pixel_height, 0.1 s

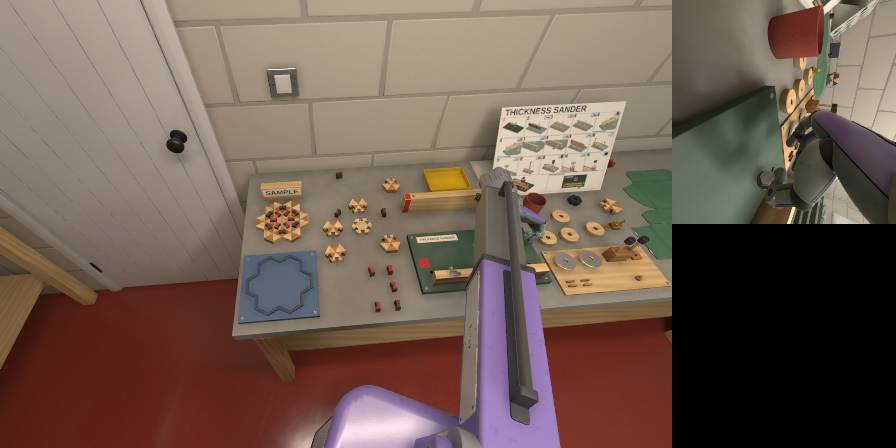R 566 785 512, 7 70 -71, 97 11 21, 16, tips 17 23 104, 17 72 105, 7 36 87, -9 31 78, -19 32 70. Base. Camera 831, 0 80 60, 100 0 0

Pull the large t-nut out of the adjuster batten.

R517249043498515497500t500500500i500500500m499501500r500500500l500500500 B500500500
